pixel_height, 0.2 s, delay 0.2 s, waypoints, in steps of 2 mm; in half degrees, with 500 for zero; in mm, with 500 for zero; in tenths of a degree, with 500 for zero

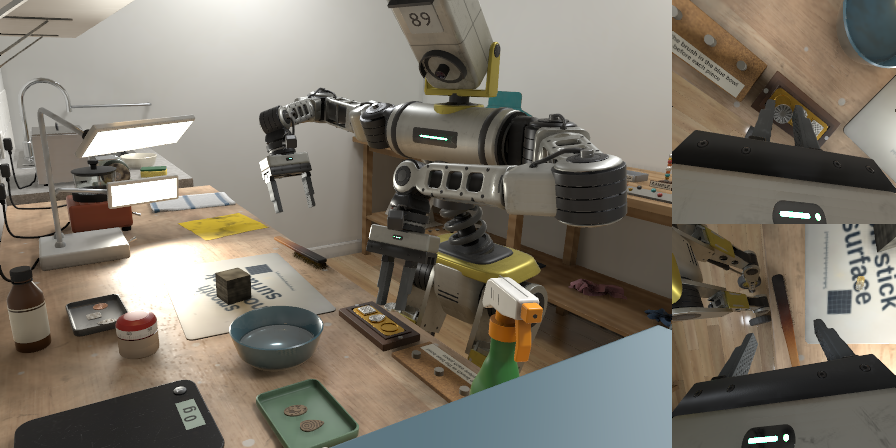R -97 317 1222, 24 91 -33, -81 0 -58, 80. L 94 379 822, -20 94 -28, -82 0 58, 25. Base. Camera 1324, 0 29 96, 100 0 0

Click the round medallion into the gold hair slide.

R294204503500500500500 L390302470500500500475 B500500500
